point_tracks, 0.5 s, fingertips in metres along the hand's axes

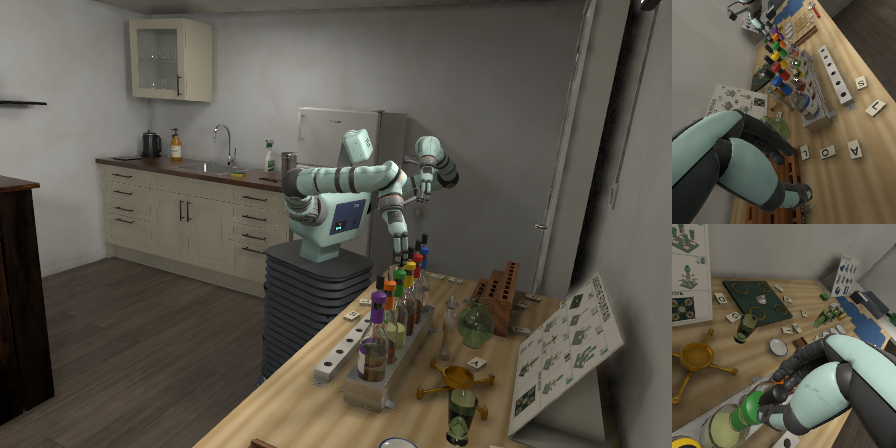R 159 81 1066, 11 95 29, -6 30 -95, 27, tips 13 19 105, 18 59 105, 3 59 105. L 311 -92 1572, -7 97 25, 3 -25 97, 32, tips 13 -17 105, 18 -62 105, 3 -62 106. Base. Camera 1448, 6 -97 -25
0: (397.1, 209.0, 1.030)
1: (399.7, 252.8, 1.088)
2: (401.4, 259.9, 1.043)
3 thumb: (0.013, 0.019, 0.105)
4 index: (0.018, 0.059, 0.105)
5 middle: (0.003, 0.059, 0.105)
10: (425.7, 163.9, 1.541)
11: (420.7, 196.0, 1.597)
12: (422.9, 198.8, 1.546)
13 thumb: (0.013, -0.017, 0.105)
14 index: (0.018, -0.062, 0.105)
15 middle: (0.003, -0.062, 0.106)
base: (0.000, 0.000, 0.000)

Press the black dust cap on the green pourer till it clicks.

0: (398.3, 205.2, 1.026)
1: (400.0, 249.2, 1.086)
2: (401.8, 256.9, 1.036)
3 thumb: (0.012, 0.016, 0.105)
4 index: (0.018, 0.062, 0.106)
5 middle: (0.003, 0.062, 0.105)
10: (425.8, 163.9, 1.542)
11: (420.7, 196.0, 1.597)
12: (423.0, 198.8, 1.546)
13 thumb: (0.012, -0.018, 0.105)
